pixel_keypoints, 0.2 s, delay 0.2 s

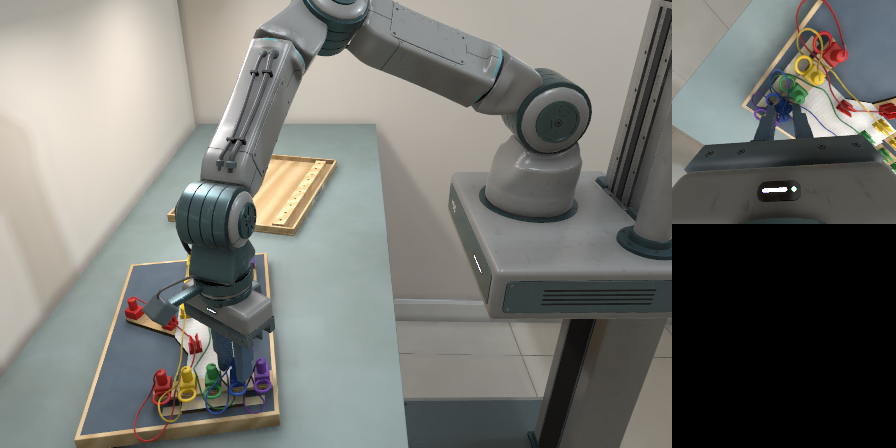R -132 185 700, 0 87 50, -81 -29 51, 23. Base. Camera 569, -1 -87 -49

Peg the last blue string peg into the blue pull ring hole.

R389588490
